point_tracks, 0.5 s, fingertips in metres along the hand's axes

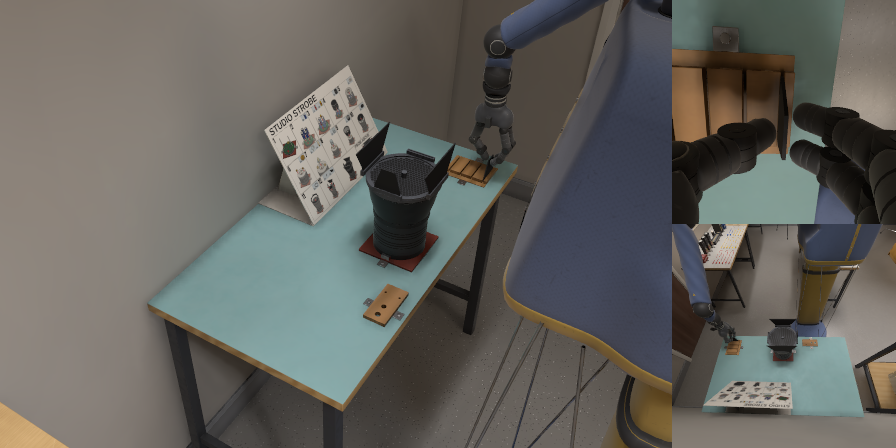R 457 -201 2142, 6 78 62, 85 29 -45, 11, tips 0 -18 176, 15 16 178, -15 16 178. Base. Camera 2070, 0 -76 -65
0: (492.8, 119.4, 2.068)
1: (484.9, 153.6, 2.149)
2: (494.8, 156.1, 2.135)
3 thumb: (0.000, -0.018, 0.176)
4 index: (0.015, 0.016, 0.178)
5 middle: (-0.015, 0.016, 0.178)
base: (0.000, 0.000, 0.000)

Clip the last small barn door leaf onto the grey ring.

0: (492.6, 119.4, 2.068)
1: (486.5, 154.0, 2.147)
2: (492.9, 155.7, 2.138)
3 thumb: (0.000, -0.010, 0.176)
4 index: (0.015, 0.007, 0.178)
5 middle: (-0.015, 0.009, 0.178)
